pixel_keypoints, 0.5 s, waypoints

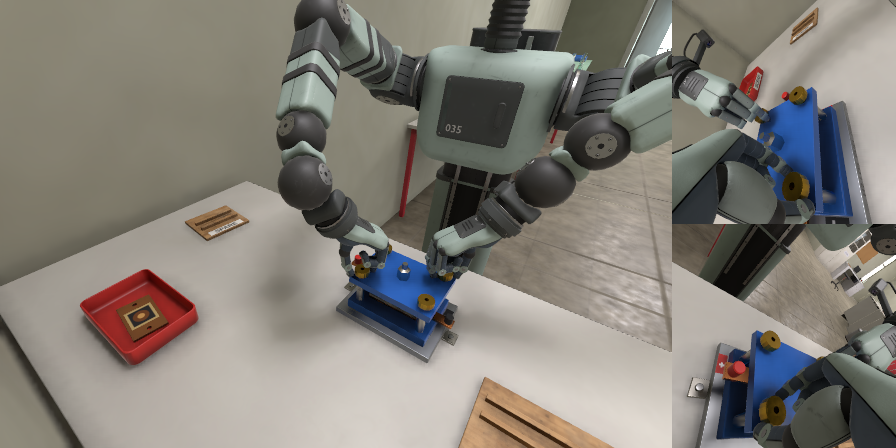R 44 76 549, -3 84 54, 96 -13 25, 16, tips 13 19 104, 13 59 105, 5 36 62, -8 33 55. L 185 82 547, -2 84 54, 100 1 2, 15, tips 13 -20 105, 13 -58 106, 6 -36 62, -8 -34 55. Base. Camera 1239, 2 -84 -54

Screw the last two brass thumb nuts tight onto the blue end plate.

R531474500519565508530564493t501508498i501490498m500500499r500500500 L624480500613573497601570504t502484495i502517495m500500498r500500498
